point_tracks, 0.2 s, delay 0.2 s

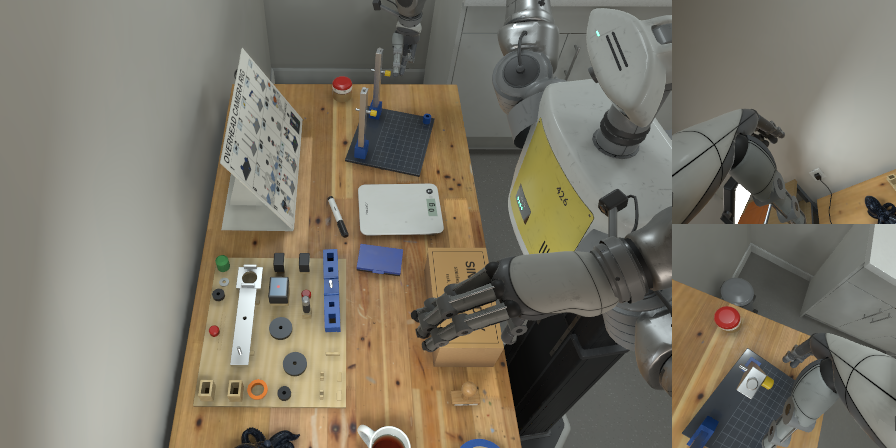R 170 -433 1610, -16 93 33, 23 -29 93, 104, tips 9 -9 133, 25 111 135, 7 112 136, -11 43 71. L 146 110 625, -47 61 64, 86 17 48, 104, tips 9 10 133, 25 -112 135, 6 -113 135, -11 -113 131. Base. Camera 1229, 0 -59 -81
0: (403.7, 25.4, 1.570)
1: (392.3, 70.7, 1.553)
2: (398.1, 68.9, 1.668)
3: (0.009, -0.009, 0.133)
4: (0.025, 0.111, 0.135)
5: (0.007, 0.112, 0.136)
6: (-0.011, 0.043, 0.071)
10: (546.0, 262.2, 0.548)
11: (508.5, 328.0, 0.655)
12: (423.9, 318.8, 0.595)
13: (0.009, 0.010, 0.133)
14: (0.025, -0.112, 0.135)
15: (0.006, -0.113, 0.135)
16: (-0.011, -0.113, 0.131)
base: (0.000, 0.000, 0.000)

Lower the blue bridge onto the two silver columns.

0: (401.2, -1.6, 1.507)
1: (395.3, 46.7, 1.509)
2: (394.5, 44.4, 1.594)
3: (0.012, 0.010, 0.134)
4: (0.025, 0.094, 0.136)
5: (0.007, 0.094, 0.135)
6: (-0.011, 0.044, 0.071)
10: (546.4, 262.3, 0.548)
11: (508.7, 328.0, 0.655)
12: (424.2, 318.8, 0.595)
